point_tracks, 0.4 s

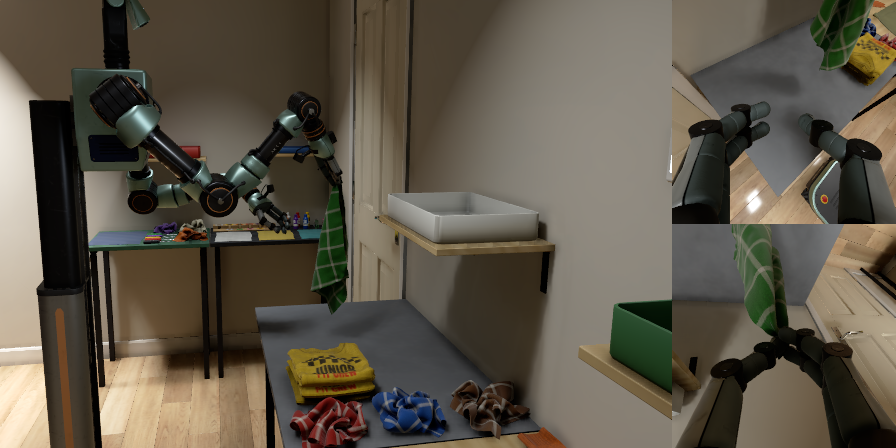R -1 -125 1659, 35 74 57, -49 -38 79, 0, tips 0 -6 146, 12 3 147, -12 6 147. L -181 14 1951, 65 70 -30, -53 12 -84, 28, tips 0 23 145, 12 -22 146, -12 -22 146. Base. Camera 1413, 1 -98 -18
0: (319.1, 142.7, 1.590)
1: (336.4, 179.2, 1.651)
2: (332.9, 176.9, 1.667)
3: (0.000, -0.006, 0.146)
4: (0.012, 0.003, 0.147)
5: (-0.012, 0.006, 0.147)
10: (257.4, 202.1, 1.988)
11: (275.1, 228.3, 1.931)
12: (284.0, 226.5, 1.972)
13: (0.000, 0.023, 0.145)
14: (0.012, -0.022, 0.146)
15: (-0.012, -0.022, 0.146)
base: (0.000, 0.000, 0.000)

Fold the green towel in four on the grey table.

0: (318.2, 141.9, 1.587)
1: (336.8, 179.0, 1.642)
2: (332.2, 178.0, 1.657)
3: (0.000, 0.008, 0.139)
4: (0.012, -0.007, 0.142)
5: (-0.012, -0.004, 0.142)
10: (256.6, 205.1, 1.982)
11: (275.4, 230.1, 1.923)
12: (284.5, 227.8, 1.963)
13: (0.000, 0.024, 0.145)
